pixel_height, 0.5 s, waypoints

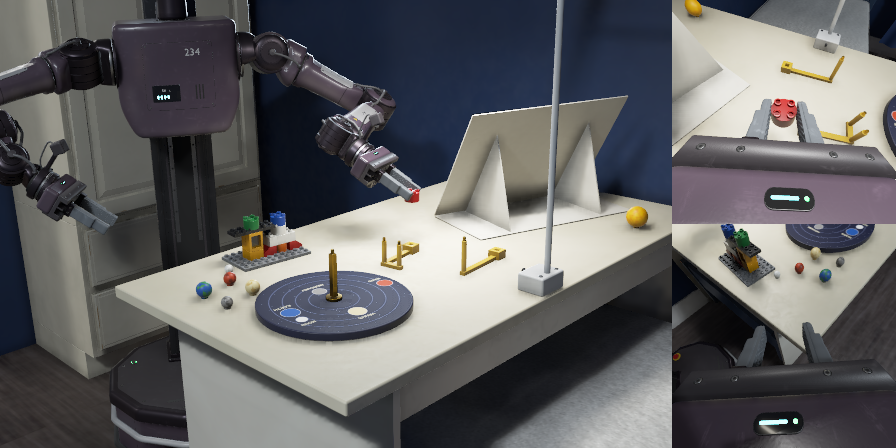R -459 490 1544, 82 58 -3, -3 -1 -100, 45. L 141 489 1700, 75 50 -43, -49 -2 -87, 30. Base. Camera 604, -1 31 95, 100 3 0

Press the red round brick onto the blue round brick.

R105225111501500500500 L409192113501500500470
